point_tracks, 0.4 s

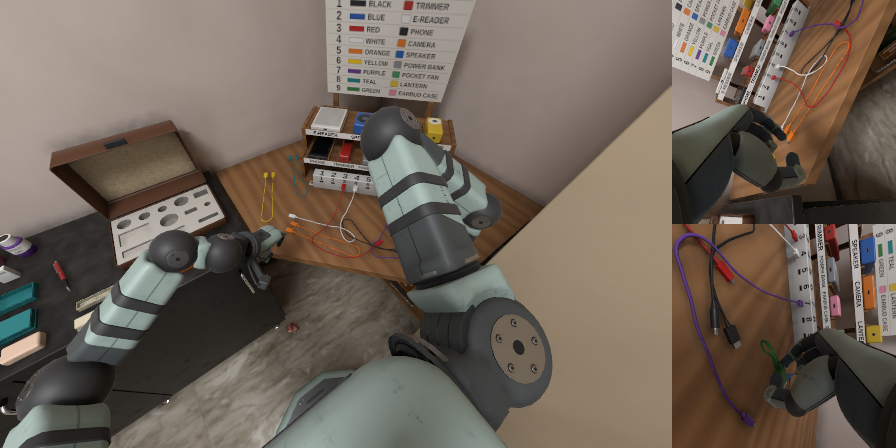R 276 38 690, 36 49 80, -30 -75 59, 6, tips 15 25 91, 15 50 92, 5 38 52, -9 36 47. L -163 71 627, -7 47 88, -51 74 -44, 11, tips 14 -22 91, 14 -56 92, 6 -36 62, -9 -34 55. Base. Head -35 52. Camera 1437, 0 -62 -78
0: (426.9, 214.9, 0.594)
1: (431.2, 239.4, 0.682)
2: (426.4, 232.5, 0.697)
3: (0.015, 0.025, 0.091)
4: (0.015, 0.050, 0.092)
5: (0.005, 0.038, 0.052)
6: (-0.009, 0.036, 0.047)
10: (265.4, 229.2, 0.521)
11: (270.4, 254.1, 0.620)
12: (277.6, 244.8, 0.633)
13: (0.014, -0.022, 0.091)
14: (0.014, -0.056, 0.092)
15: (0.006, -0.036, 0.062)
16: (-0.009, -0.034, 0.055)
base: (0.000, 0.000, 0.000)
head: (-0.605, 0.899)

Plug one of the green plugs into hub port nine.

0: (416.1, 208.2, 0.611)
1: (423.4, 223.6, 0.709)
2: (418.3, 219.5, 0.719)
3: (0.015, 0.033, 0.088)
4: (0.017, 0.042, 0.088)
5: (0.006, 0.038, 0.052)
6: (-0.009, 0.036, 0.048)
10: (265.0, 229.2, 0.521)
11: (270.0, 254.2, 0.620)
12: (277.4, 244.7, 0.634)
15: (0.006, -0.037, 0.061)
